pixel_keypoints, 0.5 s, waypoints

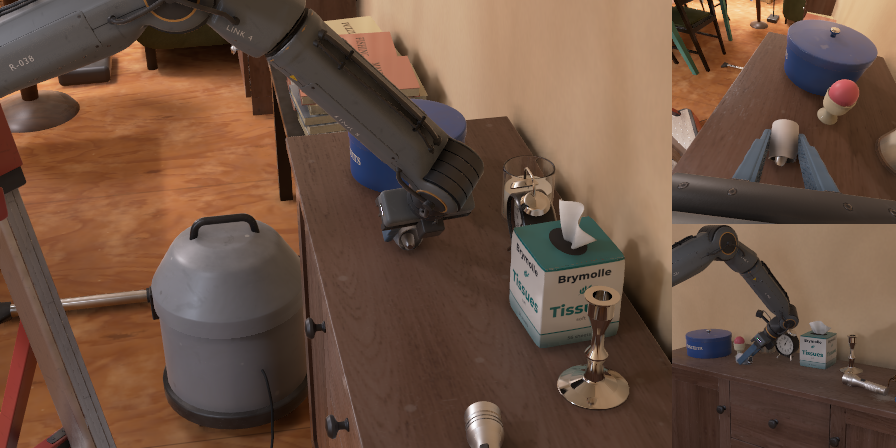R 105 8 1716, -15 26 96, 97 -17 19, 42. Camera 903, -4 -86 -51

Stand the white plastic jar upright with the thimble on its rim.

R589410491561505471593490477
